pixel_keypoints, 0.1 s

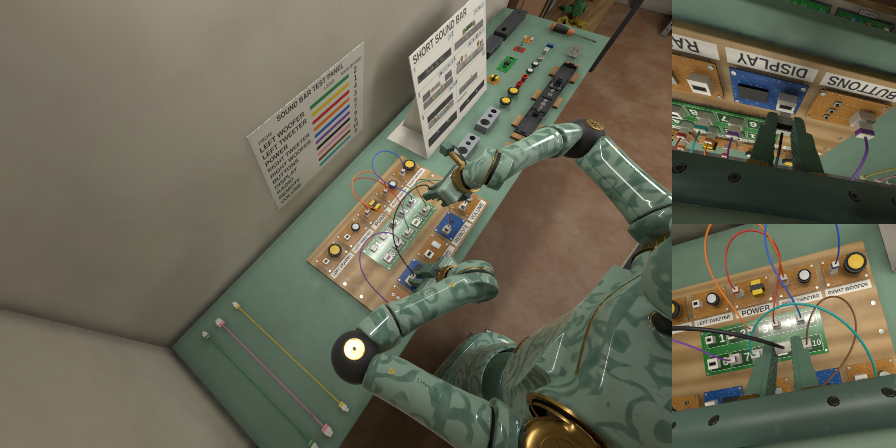R 257 -84 830, -33 15 93, 63 -70 34, 17. L 216 148 824, -35 14 93, -63 70 -34, 17. Base. Camera 869, -6 -49 -87

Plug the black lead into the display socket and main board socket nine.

R624434500591456504594449497 L607583505576584508580576501 B500500500
